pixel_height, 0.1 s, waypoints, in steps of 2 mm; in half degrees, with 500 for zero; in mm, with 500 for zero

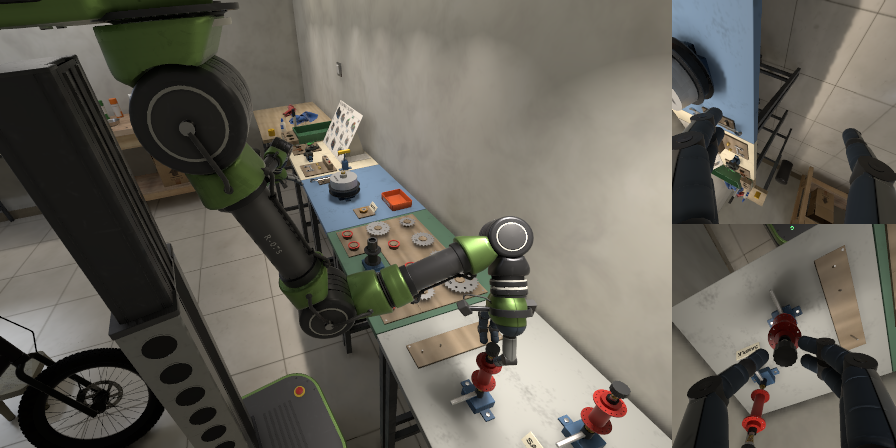R 270 595 395, 0 100 0, 5 0 100, 33, tips 0 -26 145, 12 24 146, -12 26 147. L -278 665 1269, 14 88 46, -87 33 -37, 126, tips 0 75 145, 12 -74 147, -12 -74 147. Camera 1620, -5 56 83, 100 8 0

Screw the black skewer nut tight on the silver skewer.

R493347512500500500510t500495500i500506500m500503500 L285190477500500500500
